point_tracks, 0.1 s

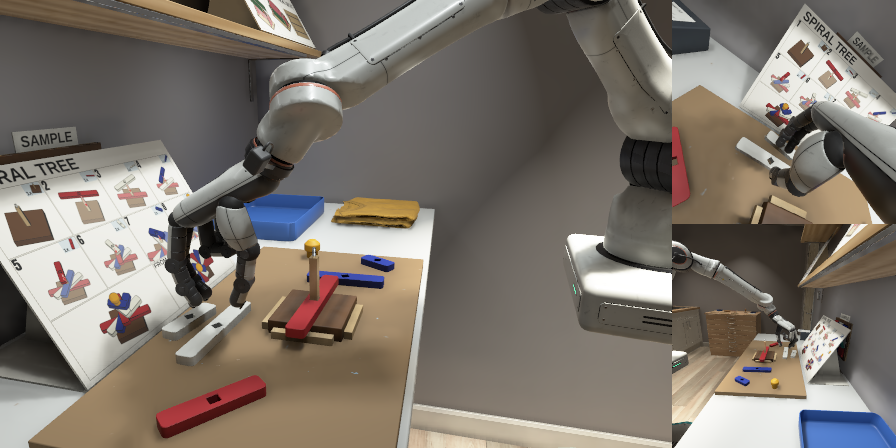R -167 96 638, 2 96 28, -96 -6 27, 38, tips 22 37 176, 34 96 178, 9 96 178, -14 57 94, -30 56 85. Base. Camera 354, 0 -96 -28
0: (208.8, 209.0, 0.604)
1: (235.2, 293.5, 0.630)
2: (198.7, 289.2, 0.645)
3: (0.022, 0.037, 0.176)
4: (0.034, 0.096, 0.178)
5: (0.009, 0.096, 0.178)
6: (-0.014, 0.057, 0.094)
7: (-0.030, 0.056, 0.085)
base: (0.000, 0.000, 0.000)

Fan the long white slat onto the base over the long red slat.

0: (210.9, 227.2, 0.611)
1: (235.8, 310.4, 0.637)
2: (199.6, 305.2, 0.652)
